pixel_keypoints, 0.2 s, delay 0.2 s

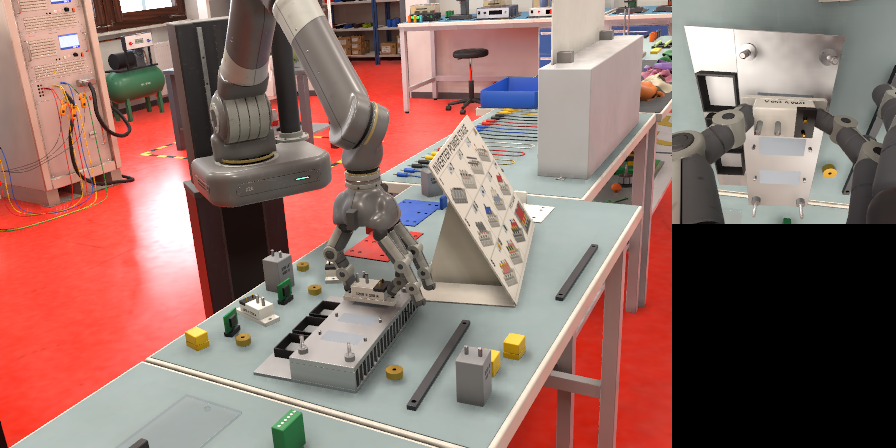R 61 100 1260, 9 93 35, 91 7 -41, 55, tips 0 -40 175, 30 95 176, 0 38 178, -30 96 176. Base. Camera 606, -8 -94 -34

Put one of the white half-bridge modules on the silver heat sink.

R530494502518587500551592504t500525493i500500500m500462487r500500500 B500500500
